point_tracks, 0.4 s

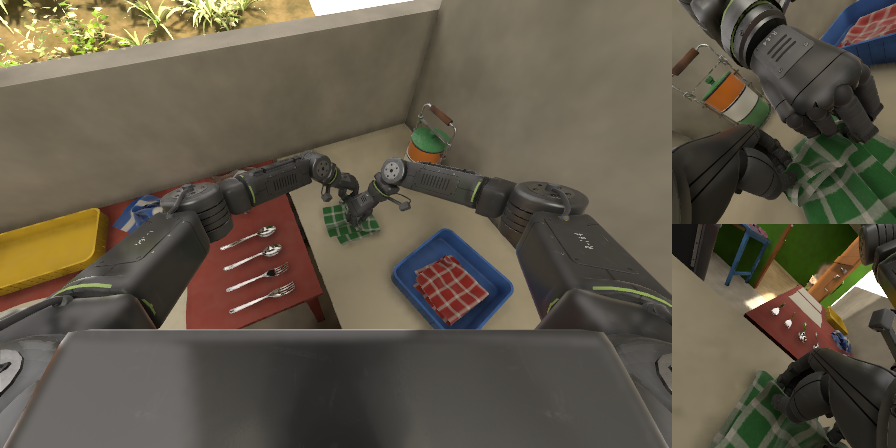R 70 -6 704, -2 50 86, -94 29 -18, 0, tips 14 35 103, 19 48 105, 4 47 104, -8 36 47, -18 35 43. L 40 -84 748, 0 49 87, -94 29 -16, 0, tips 14 -34 103, 19 -47 105, 5 -45 104, -9 -36 47, -18 -35 42. Base. Head 0 60. Camera 1480, 0 -50 -87
0: (361.9, 198.2, 0.600)
1: (360.3, 220.1, 0.706)
2: (354.4, 221.9, 0.702)
3: (0.014, 0.035, 0.103)
4: (0.019, 0.048, 0.105)
5: (0.004, 0.047, 0.104)
6: (-0.008, 0.036, 0.047)
7: (-0.018, 0.035, 0.043)
10: (348.6, 173.3, 0.643)
11: (344.0, 198.7, 0.746)
12: (349.6, 197.1, 0.749)
13: (0.014, -0.034, 0.103)
14: (0.019, -0.047, 0.105)
15: (0.005, -0.045, 0.104)
16: (-0.009, -0.036, 0.047)
17: (-0.018, -0.035, 0.042)
base: (0.000, 0.000, 0.000)
head: (0.000, 1.046)

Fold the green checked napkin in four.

0: (353.8, 205.5, 0.618)
1: (353.4, 225.8, 0.724)
2: (347.6, 227.6, 0.720)
3: (0.014, 0.047, 0.097)
4: (0.018, 0.040, 0.102)
5: (0.004, 0.040, 0.101)
6: (-0.008, 0.035, 0.047)
7: (-0.018, 0.034, 0.043)
10: (341.4, 180.8, 0.661)
11: (337.9, 204.6, 0.764)
12: (343.4, 203.0, 0.767)
13: (0.014, -0.048, 0.097)
14: (0.018, -0.038, 0.102)
15: (0.004, -0.039, 0.101)
17: (-0.018, -0.034, 0.043)
head: (0.002, 1.046)
